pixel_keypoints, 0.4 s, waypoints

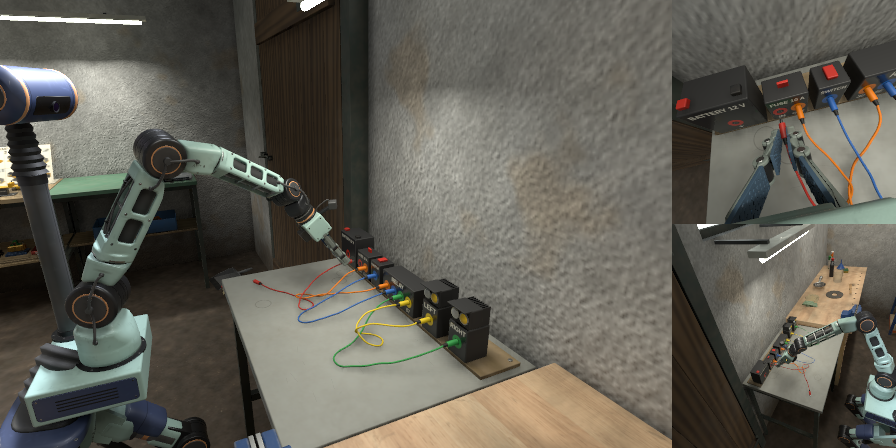R 19 104 1248, 56 68 46, 40 27 -88, 11. Base. Camera 559, -3 -95 -30

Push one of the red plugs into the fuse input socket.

R489515509509551505512555513 B500500500
